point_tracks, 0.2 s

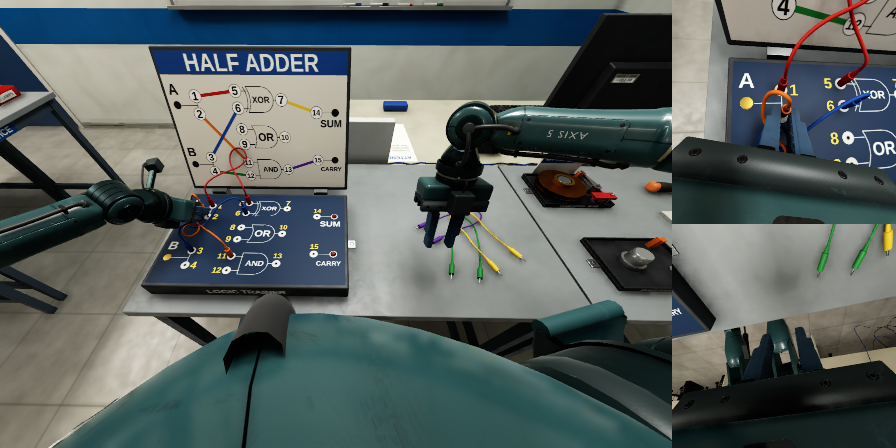R 199 31 468, -1 86 51, 100 0 1, 30. L -349 -35 626, 15 1 99, 97 18 -15, 10. Base. Head -13 50. Camera 534, 0 -64 -76
0: (454.0, 180.1, 0.407)
1: (425.2, 239.1, 0.468)
2: (450.7, 239.2, 0.468)
10: (159.4, 205.6, 0.507)
11: (205.0, 210.3, 0.623)
12: (194.7, 208.3, 0.628)
base: (0.000, 0.000, 0.000)
head: (-0.234, 0.872)

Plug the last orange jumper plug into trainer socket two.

0: (453.3, 179.9, 0.408)
1: (424.7, 238.8, 0.468)
2: (450.2, 238.9, 0.469)
10: (162.7, 208.9, 0.516)
11: (205.2, 213.1, 0.633)
12: (198.4, 211.8, 0.636)
